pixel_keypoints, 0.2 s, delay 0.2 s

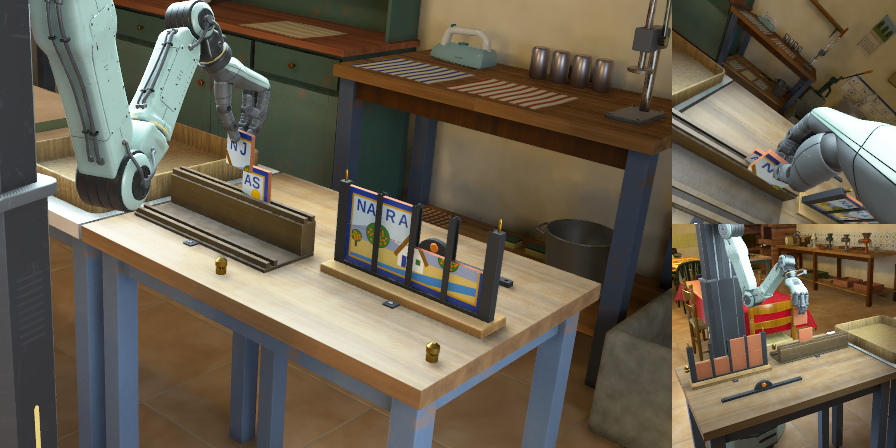R -188 -179 1817, -1 94 35, 72 -24 66, 3, tips 20 45 148, 30 67 150, 9 67 150, -14 51 67. Base. Camera 718, 7 -93 -35

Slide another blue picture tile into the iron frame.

R443259466440353468447351466t504527488i498486494m499486493r500500500
